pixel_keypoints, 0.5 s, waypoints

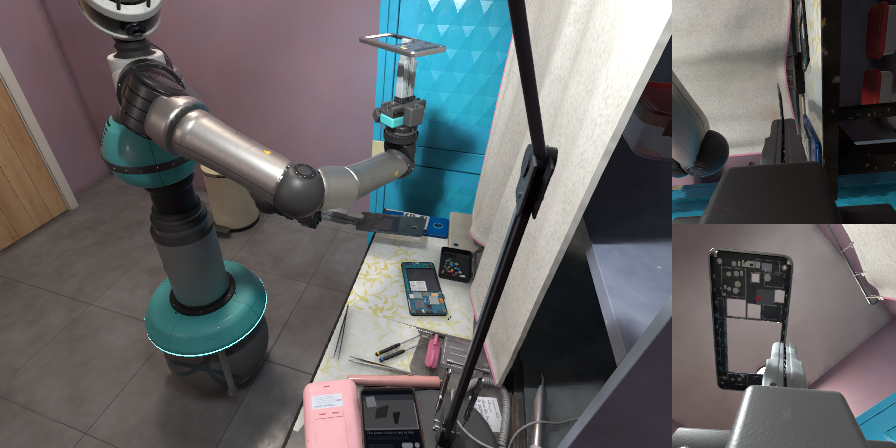R 128 -312 662, -1 -80 -60, 85 -33 42, 1. L 51 -9 850, 93 21 -29, 0 80 60, 1. Camera 1246, -1 -80 -60

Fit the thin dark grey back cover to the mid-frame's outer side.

R565333500568235502575233499 L489422565534443569536435581
